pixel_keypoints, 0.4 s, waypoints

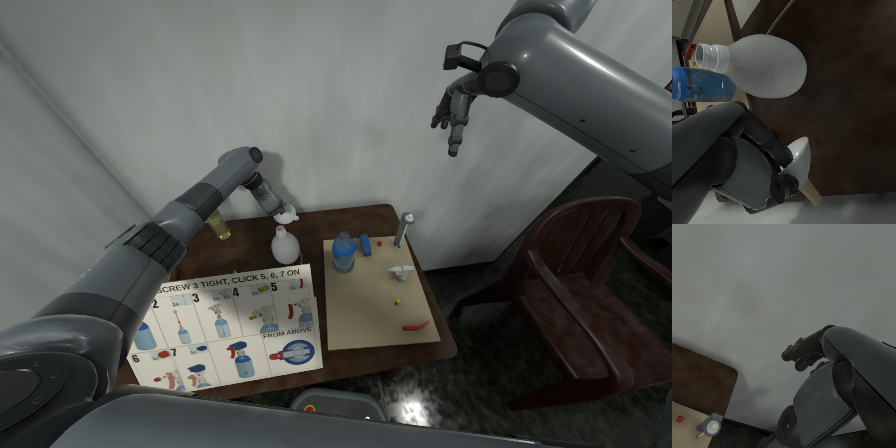R 232 -187 470, 0 67 74, 9 -74 67, 96, tips 17 -13 122, 29 106 123, 6 107 125, -18 107 121. L -216 -61 826, 17 12 98, -58 -79 20, 0, tips 17 -38 123, 24 -54 124, 6 -52 124, -13 -41 58. Base. Head 6 49. Camera 681, 0 -66 -75

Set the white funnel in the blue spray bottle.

R634265500t500500500i500500500m500500500r500500500 L430433388446458397450463391t502482493i499510496m500509495r500500500 E500500
